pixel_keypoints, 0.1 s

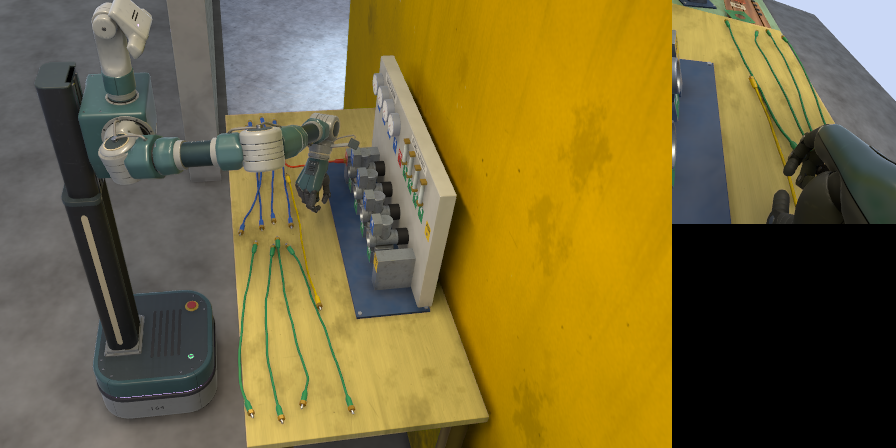R -41 -46 1816, 16 78 61, -49 59 -63, 7, tips 17 31 106, 18 63 108, 6 44 74, -10 41 66, -21 39 59. Base. Camera 1295, 5 -73 -68

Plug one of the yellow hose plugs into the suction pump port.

R476443481488493480479503478t500500500i501501500m500500500l500500500 B500500500
